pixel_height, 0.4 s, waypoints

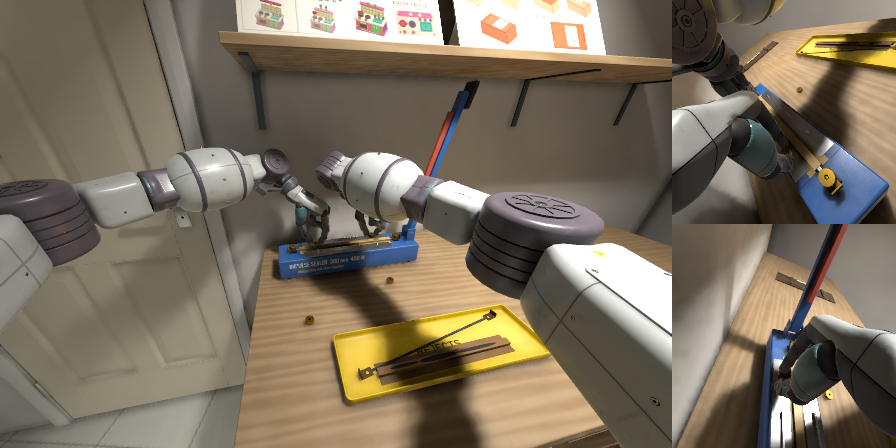R 120 351 671, 4 98 18, 100 -3 -8, 3, tips 20 41 153, 24 75 155, 9 55 80. L -67 354 627, 3 100 0, -100 3 8, 4, tips 24 -41 153, 23 -78 155, 9 -54 80. Base. Head 14 26. Camera 450, 0 44 90, 100 0 0

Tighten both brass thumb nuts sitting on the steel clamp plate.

R370231096499506499497t502512497i502485495m500500500 L314237095499506501496t499494498i501506498m500499499 B500500500
